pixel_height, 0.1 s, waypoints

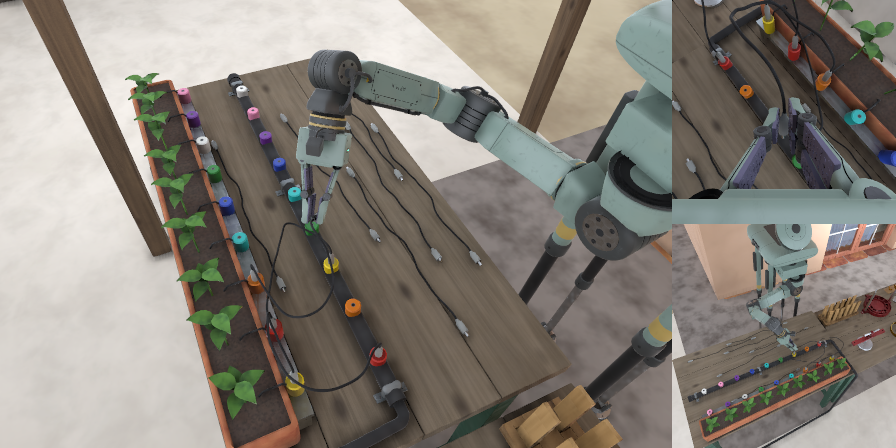R -37 659 561, -14 81 -57, -97 1 25, 11. Base. Camera 841, 0 78 63, 100 0 0

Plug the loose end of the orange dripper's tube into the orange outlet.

R314212182501501499490 B500500500
